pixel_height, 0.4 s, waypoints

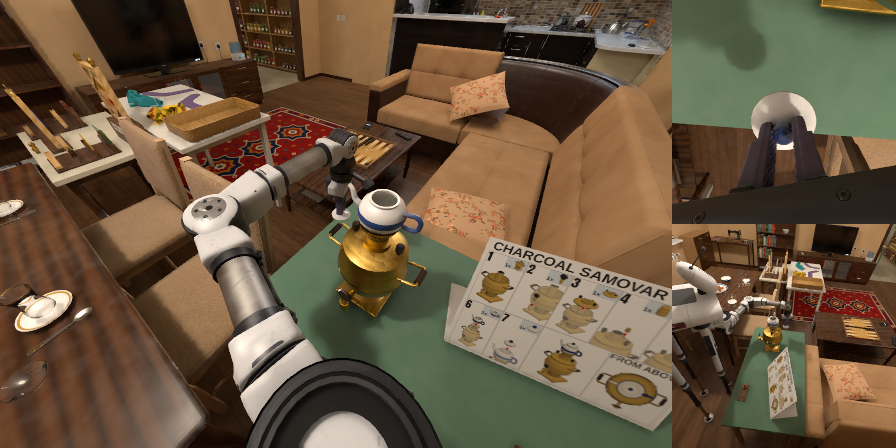R 16 502 567, -1 100 0, -33 -1 -94, 16. Base. Camera 658, 0 71 70, 100 0 0

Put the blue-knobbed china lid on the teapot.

R348181294500487500484 B500500500
